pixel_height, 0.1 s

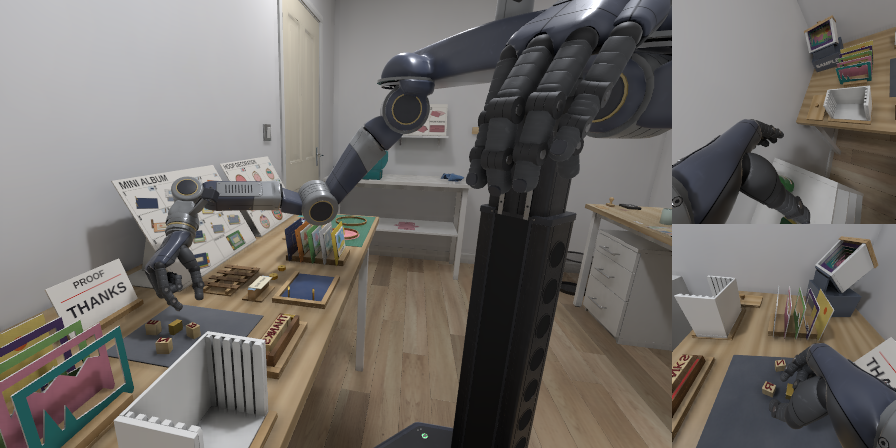R -282 316 600, 44 86 -25, -50 1 -87, 17, tips 16 24 124, 15 70 126, 6 43 74, -10 40 66, -21 39 60. L 151 25 264, 0 100 0, 84 0 55, 96, tips 15 12 123, 21 -106 124, 4 -106 125, -13 -107 122, -28 -104 102. Base. Camera 384, 0 26 97, 100 -2 0

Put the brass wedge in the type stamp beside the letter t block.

R178300062500486501501t500500500i500500500m500500500r500500500l500501499 L532167359500500500500 B500500500
